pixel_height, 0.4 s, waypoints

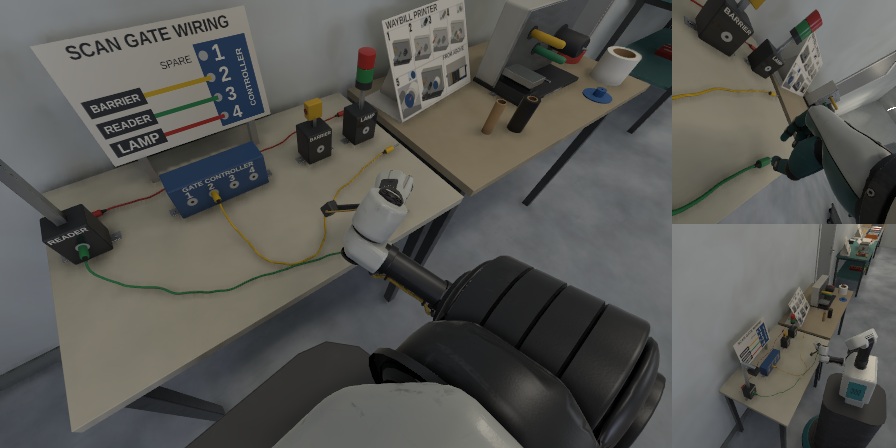R 146 535 455, 32 91 26, 12 -31 94, 15, tips 15 26 124, 15 68 125, 7 43 74, -10 41 66, -21 39 59. Base. Head -40 52. Camera 612, 3 81 59, 100 -3 0

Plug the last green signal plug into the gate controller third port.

R394203070490463464499t500500500i500499500m500500500r500500499l500500500 B500500500 E500500
